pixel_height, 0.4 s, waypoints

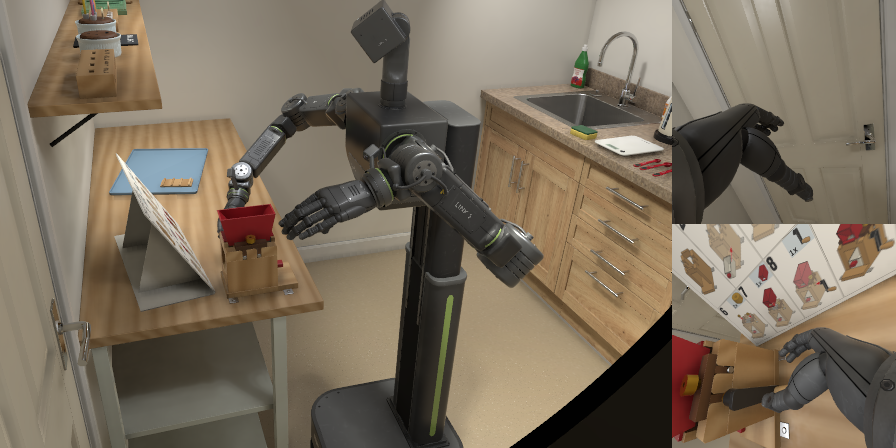R -261 833 1514, 47 22 -85, -75 60 -26, 55, tips 12 5 104, 20 73 105, 5 73 105, -8 34 55, -18 33 50. L -37 473 880, -61 79 8, 63 42 65, 81, tips 13 10 103, 18 -89 104, 3 -90 105, -11 -90 102, -24 -88 86. Base. Camera 924, 1 47 88, 100 -2 0

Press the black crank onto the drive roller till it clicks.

R236230101489520513501t500500500i500500500m500500500r500500500l500500500 L305226450 B500500500
